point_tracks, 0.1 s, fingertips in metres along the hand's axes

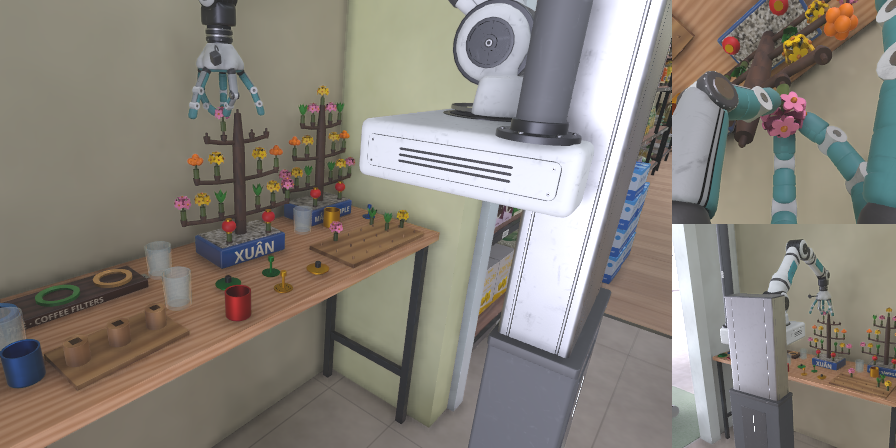R -270 -269 1050, -5 94 34, -70 -28 66, 21, tips 0 -18 144, 90 -29 145, 11 15 145, -11 16 144, -89 -29 145. Base. Camera 500, 5 -94 -34
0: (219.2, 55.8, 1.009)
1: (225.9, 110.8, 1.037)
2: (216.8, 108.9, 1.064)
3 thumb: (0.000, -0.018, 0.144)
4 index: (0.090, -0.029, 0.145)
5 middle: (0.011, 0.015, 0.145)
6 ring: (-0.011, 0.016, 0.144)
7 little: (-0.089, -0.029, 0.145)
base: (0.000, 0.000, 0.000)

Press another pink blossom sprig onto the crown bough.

0: (219.2, 58.7, 1.011)
1: (224.2, 113.0, 1.044)
2: (218.4, 111.8, 1.061)
3 thumb: (0.000, 0.006, 0.128)
4 index: (0.089, -0.029, 0.145)
5 middle: (-0.004, -0.005, 0.128)
6 ring: (0.003, -0.004, 0.129)
7 little: (-0.090, -0.029, 0.145)
